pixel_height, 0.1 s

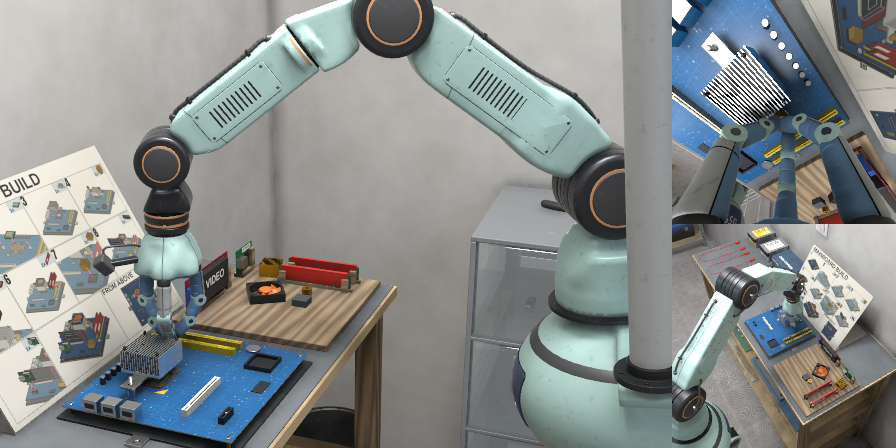R -233 539 1114, -2 100 0, -1 0 100, 6, tips 0 -12 148, 7 -2 144, -8 11 147. Base. Camera 605, 0 32 95, 100 0 0

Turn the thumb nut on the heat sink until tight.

R172330064500508498515t500496502i512518509m495490501
